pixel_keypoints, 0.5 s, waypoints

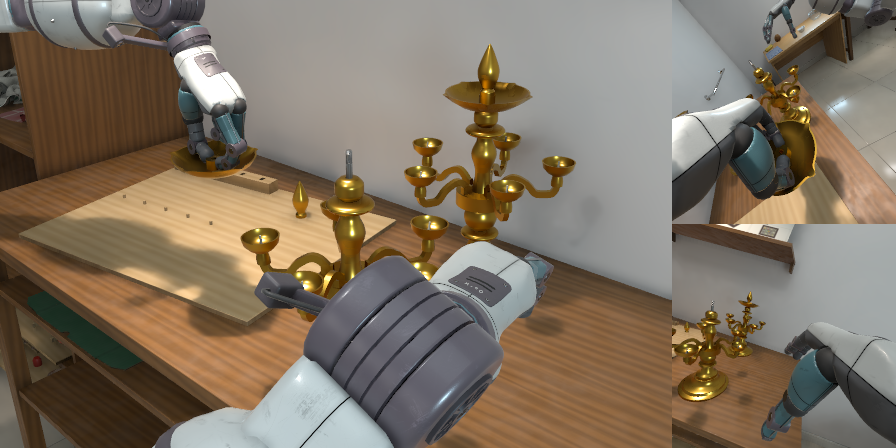R 106 108 675, 5 56 83, 64 -66 40, 119, tips 21 -14 152, 30 130 154, 6 130 155. L -174 -86 1177, 1 91 42, -71 -28 64, 6, tips 24 -39 133, 26 -77 136, 9 -55 79. Base. Camera 664, -3 -91 -42

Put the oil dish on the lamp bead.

R636584499574783500669603500t500500500i500500500m500500500 L459228344458368349468373349t502485494i503514492m500500500 B500500500
